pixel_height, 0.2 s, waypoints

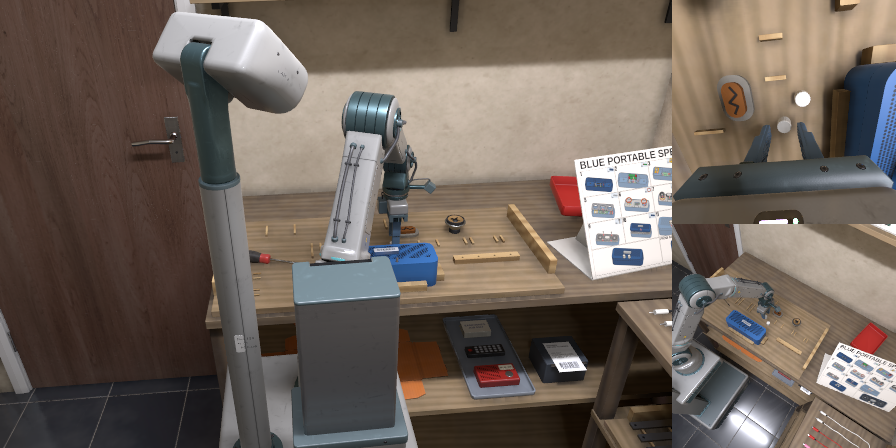R 137 762 1279, 0 100 0, 7 0 -100, 37. Base. Camera 820, -1 49 87, 100 2 0

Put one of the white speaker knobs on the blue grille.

R393239044500500500500
